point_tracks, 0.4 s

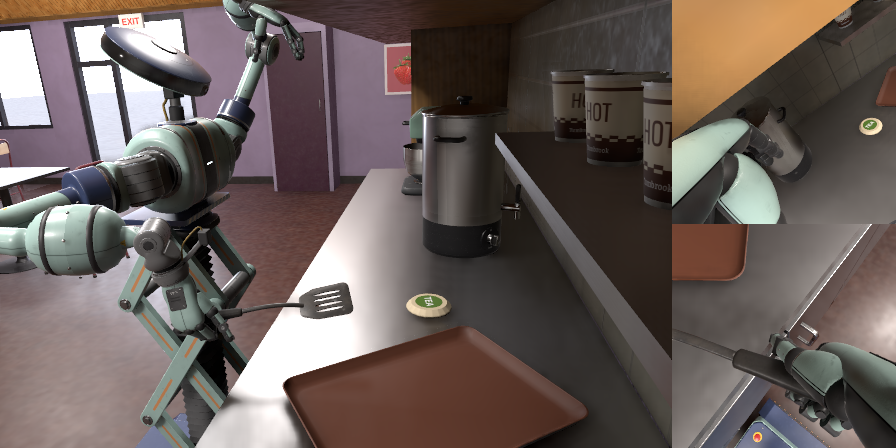R -234 194 956, 31 43 85, 10 88 -47, 0, tips 65 96 79, 22 50 78, 5 46 72, -11 41 61. L -155 -437 1266, 5 95 31, -98 -1 20, 96, tips 15 12 123, 21 -106 124, 4 -106 125, -13 -107 122. Camera 1431, -5 -95 -31
0: (181.0, 304.1, 0.853)
1: (216.2, 316.4, 0.960)
2: (216.0, 326.3, 0.951)
3: (0.065, 0.096, 0.079)
4: (0.022, 0.050, 0.078)
5: (0.005, 0.046, 0.072)
6: (-0.011, 0.041, 0.061)
10: (271.3, 5.6, 1.229)
11: (254.5, 56.9, 1.278)
12: (296.9, 54.4, 1.255)
13: (0.015, 0.012, 0.123)
14: (0.021, -0.106, 0.124)
15: (0.004, -0.106, 0.125)
16: (-0.013, -0.107, 0.122)

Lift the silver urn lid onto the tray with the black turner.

0: (188.5, 264.2, 0.838)
1: (222.5, 284.6, 0.943)
2: (222.9, 294.0, 0.932)
3: (0.064, 0.096, 0.079)
4: (0.022, 0.048, 0.073)
5: (0.005, 0.045, 0.067)
6: (-0.012, 0.043, 0.058)
